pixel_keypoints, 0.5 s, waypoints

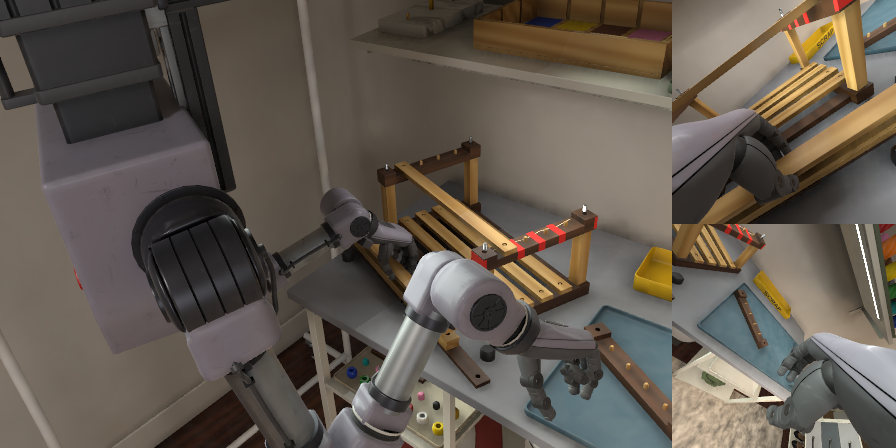R 293 224 807, 31 92 23, 82 -38 43, 42, tips 15 18 124, 23 75 126, 5 75 126, -11 40 66, -27 38 59. L 144 106 1402, 17 85 50, -91 33 -26, 24, tips 15 -26 124, 22 -66 126, 5 -66 125, -12 -66 122, -31 -60 110. Base. Camera 924, -11 -84 -54

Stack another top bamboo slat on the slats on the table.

R703634500t500500500i500500500r500500500l500500500 L556505503557576504568569501t503475491i499515495m500507497r500504499l500500500 B500500500
